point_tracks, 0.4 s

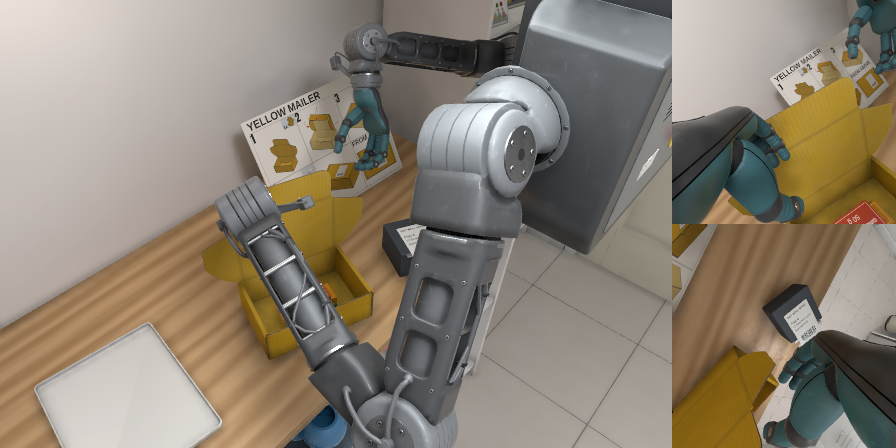R 29 -138 1101, -48 86 -14, 70 48 54, 48, tips 15 16 124, 21 79 126, 4 79 125, -12 79 122. L -119 10 971, 14 58 80, 36 73 -58, 44, tips 15 -17 124, 21 -76 125, 4 -77 125, -13 -77 121. Base. Camera 1794, -1 -74 -68
0: (376.9, 106.0, 1.117)
1: (337.5, 145.9, 1.082)
2: (360.2, 164.0, 1.119)
3: (0.015, 0.016, 0.124)
4: (0.021, 0.079, 0.126)
5: (0.004, 0.079, 0.125)
6: (-0.012, 0.079, 0.122)
10: (251.3, 186.6, 0.875)
11: (274.2, 242.1, 0.952)
12: (264.0, 215.9, 0.990)
13: (0.015, -0.017, 0.124)
14: (0.021, -0.076, 0.125)
15: (0.004, -0.077, 0.125)
16: (-0.013, -0.077, 0.121)
base: (0.000, 0.000, 0.000)

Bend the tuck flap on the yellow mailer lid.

0: (389.2, 122.9, 1.109)
1: (342.5, 158.3, 1.085)
2: (367.6, 179.2, 1.103)
5: (0.004, 0.078, 0.125)
10: (245.4, 178.7, 0.862)
11: (270.5, 233.6, 0.943)
12: (260.1, 206.8, 0.979)
13: (0.015, -0.018, 0.124)
14: (0.021, -0.077, 0.125)
